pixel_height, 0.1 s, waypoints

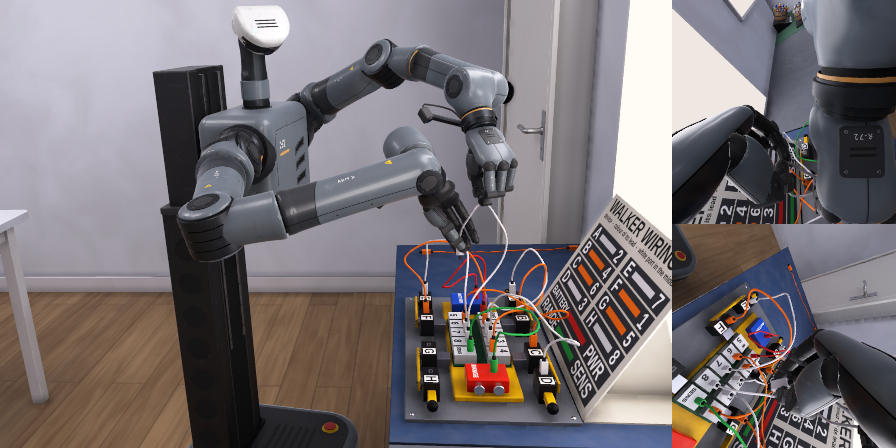R 209 395 1089, 48 84 -24, 19 16 97, 0, tips 14 41 121, 25 60 125, 6 52 123, -13 52 121. L 251 315 1078, 0 100 1, -29 -1 96, 0, tips 17 -39 108, 24 -50 109, 6 -45 63, -14 -43 56. Base. Camera 623, -1 30 95, 100 5 0

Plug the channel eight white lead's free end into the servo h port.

R459245228500500500500t506524488i498479491m500495497r500500500 L484203309499500500500t502490494i499510493m500500500r500501501 B500500500
